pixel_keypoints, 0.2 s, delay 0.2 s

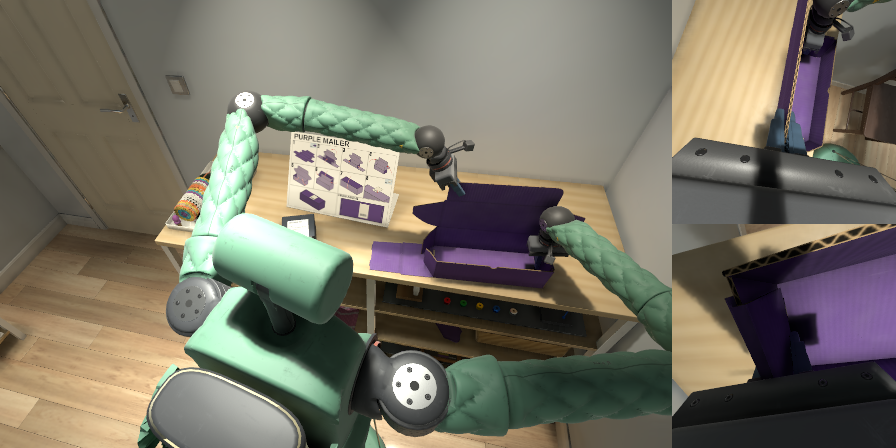R 672 134 1241, 18 68 71, -97 0 25, 18. L 373 -100 1142, 60 58 55, -18 77 -62, 2. Base. Camera 1902, -7 -67 -74

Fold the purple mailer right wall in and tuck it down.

R708531512707566511697565510 L605408499622451501622446496 B500500500
